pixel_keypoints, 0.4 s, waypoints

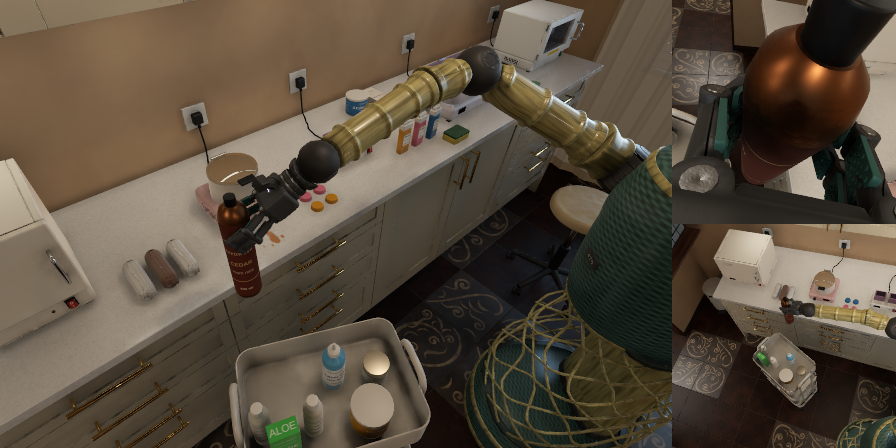R -214 17 839, -77 62 15, -39 -64 66, 63. Camera 1763, 2 -72 -69

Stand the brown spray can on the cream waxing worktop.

R430424578392485591389455581
